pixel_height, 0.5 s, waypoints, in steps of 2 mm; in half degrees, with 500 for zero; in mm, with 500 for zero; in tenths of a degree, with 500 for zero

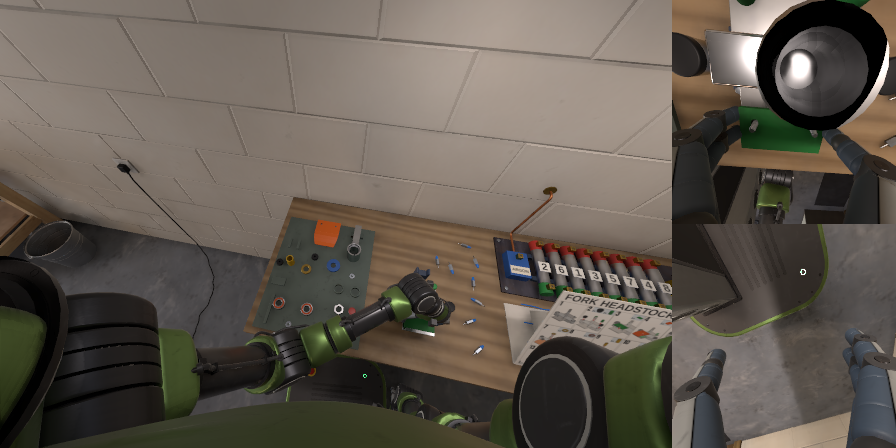R 204 1189 -86, 3 100 8, 37 -9 92, 126, tips 0 -75 146, 12 74 147, -12 74 147. L 266 837 176, 0 100 0, 98 0 -20, 86, tips 0 50 145, 12 -53 147, -12 -52 146. Base. Camera 1726, 0 84 54, 100 0 0

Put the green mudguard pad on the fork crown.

R390411269t500500500 L419319443500500500487t500497500i500503500m500503500 B500500500
